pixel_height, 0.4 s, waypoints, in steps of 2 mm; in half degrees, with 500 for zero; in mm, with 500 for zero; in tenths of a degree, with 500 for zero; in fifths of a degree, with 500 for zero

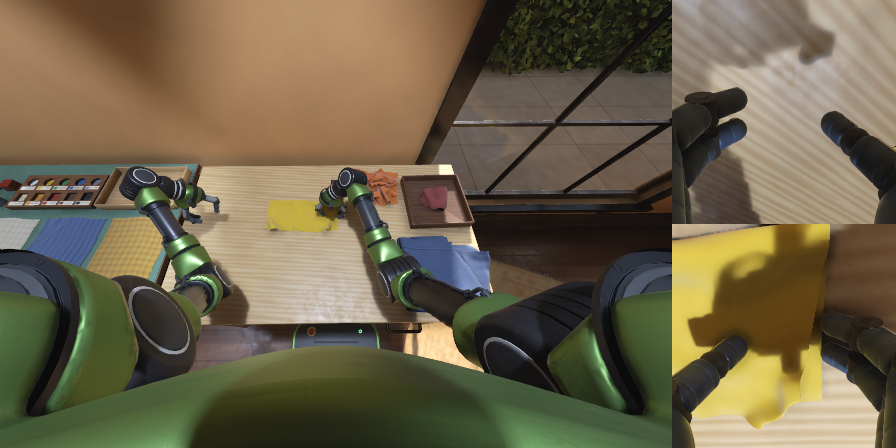R -18 807 474, -2 100 0, 100 2 0, 50, tips 0 -34 146, 12 33 146, -12 33 147. L -478 718 421, 0 100 0, 85 0 53, 50, tips 0 34 145, 12 -33 147, -12 -33 147. Base. Head 0 62. Camera 1625, 0 88 47, 100 0 0

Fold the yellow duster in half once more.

R330213408500500500487t500509498i500493499m500494499 L206213453500500500501t500500500i500500500m500500500 B500500500
